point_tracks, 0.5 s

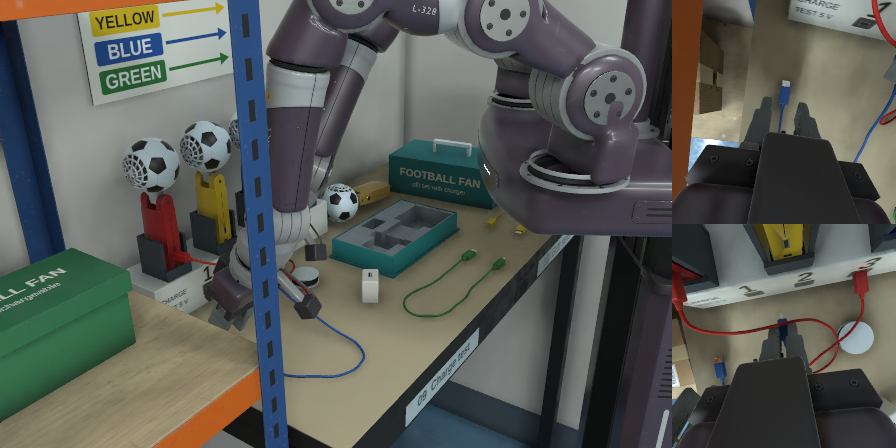R -132 70 1042, -40 69 61, 58 -32 75, 11. L -154 144 908, -38 68 63, 60 -34 72, 32. Base. Camera 553, -2 -91 -41
0: (279.4, 215.2, 0.969)
1: (247.1, 270.0, 1.031)
2: (260.0, 263.0, 1.053)
10: (251.1, 271.1, 0.832)
11: (239.1, 316.3, 0.927)
12: (212.6, 333.1, 0.890)
base: (0.000, 0.000, 0.000)

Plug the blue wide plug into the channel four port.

0: (279.1, 215.2, 0.969)
1: (249.3, 268.8, 1.035)
2: (257.6, 264.2, 1.050)
10: (246.9, 290.3, 0.855)
11: (234.9, 332.7, 0.949)
12: (209.1, 349.7, 0.911)
